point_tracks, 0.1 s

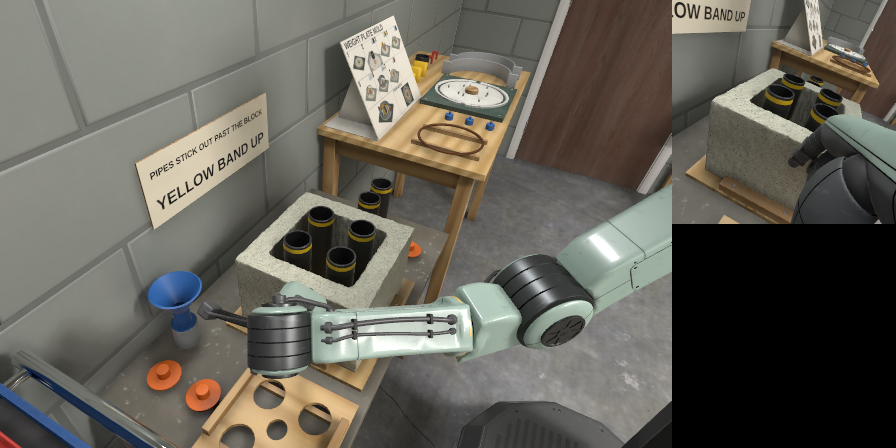R -100 188 719, -31 62 72, 41 -60 69, 80, tips 19 -11 148, 19 123 149, 8 52 89, -13 48 80. Base. Camera 800, 6 -78 -62
0: (293.3, 297.6, 0.633)
1: (261.8, 355.5, 0.685)
2: (290.9, 310.4, 0.753)
3: (0.019, -0.011, 0.148)
4: (0.019, 0.123, 0.149)
5: (0.008, 0.052, 0.089)
6: (-0.013, 0.048, 0.080)
base: (0.000, 0.000, 0.000)

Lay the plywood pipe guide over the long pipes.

0: (304.1, 317.2, 0.643)
1: (275.0, 372.7, 0.698)
2: (304.3, 327.3, 0.765)
3: (0.019, -0.010, 0.148)
